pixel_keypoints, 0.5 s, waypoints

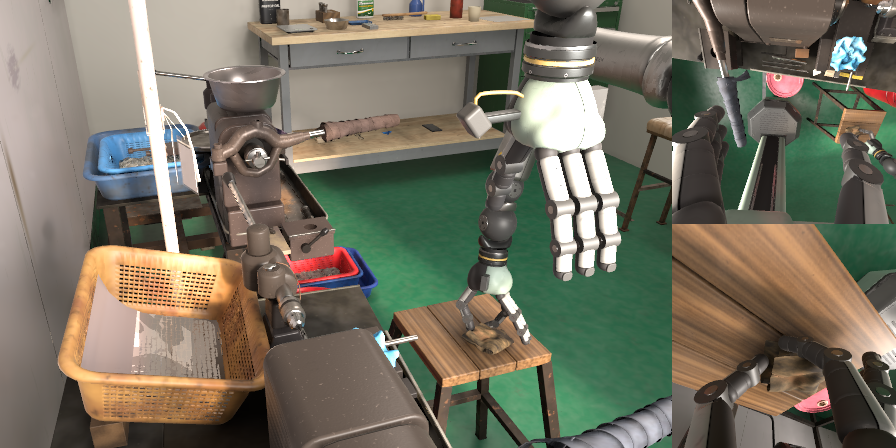R 317 222 1313, -7 97 25, 89 17 -42, 102, tips 0 -27 145, 23 3 143, 0 92 137, -23 93 137. L 198 0 601, 2 90 43, -31 -40 86, 126, tips 0 76 145, 23 -74 147, 0 -74 147, -23 -74 147. Camera 1342, -2 -90 -43

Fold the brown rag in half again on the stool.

R652577500620645500672664502t500509500i500498500m500500500r500500500 L714320500
